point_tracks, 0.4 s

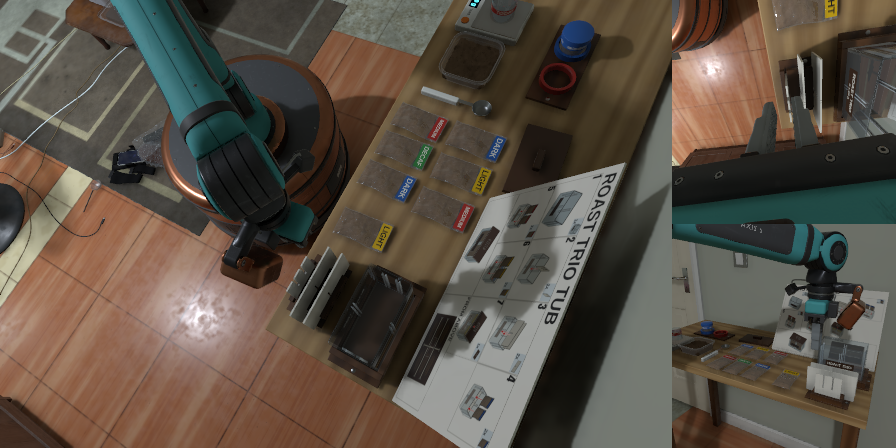R -70 22 751, 19 34 92, 90 32 -30, 18. Camera 1640, -18 -35 -92
0: (268.6, 209.0, 0.641)
1: (281.9, 232.3, 0.757)
2: (302.4, 240.0, 0.746)

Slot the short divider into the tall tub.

0: (266.4, 239.2, 0.673)
1: (279.6, 256.8, 0.789)
2: (298.2, 266.4, 0.777)
